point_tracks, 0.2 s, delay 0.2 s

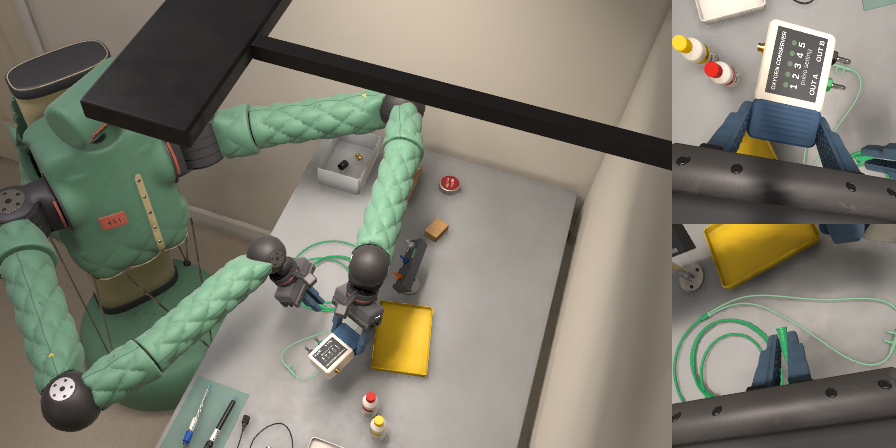R -45 192 1789, 53 59 61, -34 80 -49, 9. L 28 258 1682, -20 82 54, -69 -51 51, 69. Camera 1630, 1 -61 -79
0: (288.1, 275.3, 1.716)
1: (318.5, 297.7, 1.796)
2: (314.3, 308.1, 1.782)
10: (359.2, 296.5, 1.617)
11: (333.9, 325.8, 1.705)
12: (361.4, 348.9, 1.659)

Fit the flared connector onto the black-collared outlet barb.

0: (270.4, 294.2, 1.664)
1: (303.5, 321.4, 1.731)
2: (298.3, 328.3, 1.725)
10: (359.5, 296.2, 1.618)
11: (335.5, 326.8, 1.702)
12: (360.0, 347.3, 1.662)
